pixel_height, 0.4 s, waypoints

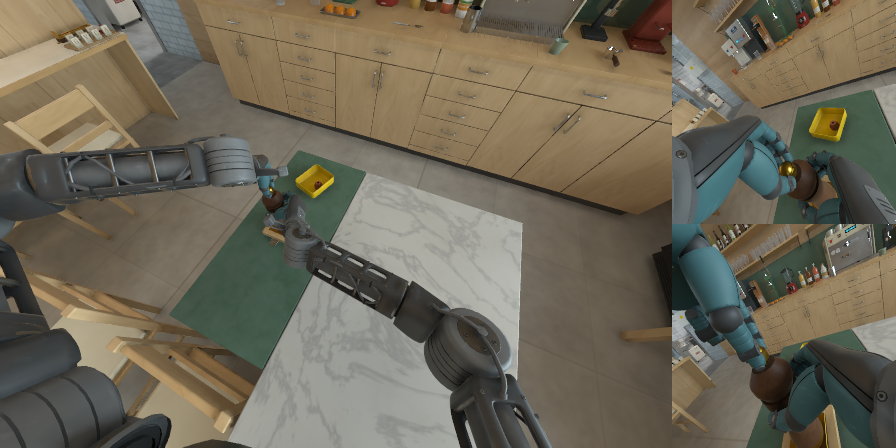R -180 546 390, -74 53 42, 49 0 87, 46, tips 15 16 124, 21 77 125, 4 76 125, -12 72 121. L -182 467 389, 0 100 0, 17 0 -99, 17, tips 15 -30 124, 24 -62 125, 6 -61 125, -10 -41 57. Base. Head 25 59. Camera 677, 0 86 51, 100 0 0

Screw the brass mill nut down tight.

R275205131500500500485t500518497i500492499m501494499r500498500 L267188210501589500486t501483495i499509497m500508497r500500499 B500500500 E498500
